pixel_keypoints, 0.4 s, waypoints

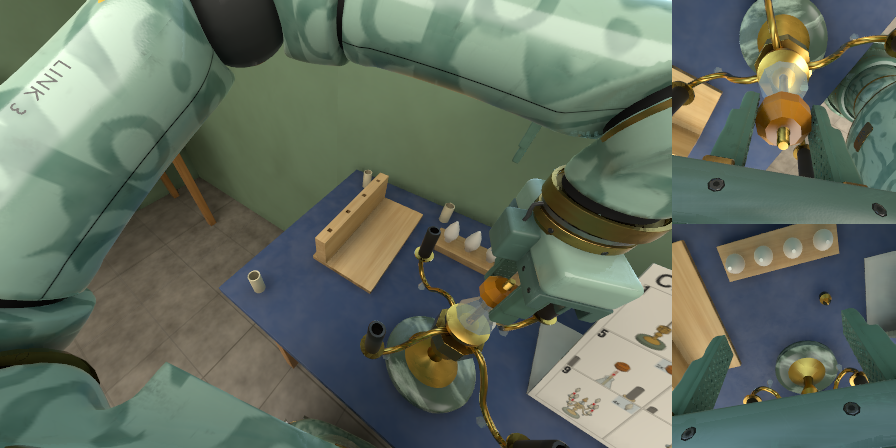R 361 -100 414, 0 67 74, 79 45 -41, 87. L 187 80 281, 0 67 74, -29 71 -64, 39. Base. Head 21 48. Camera 562, 0 -67 -74

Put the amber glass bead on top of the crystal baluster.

R771294500 L737498505666649488657565517 B500500500
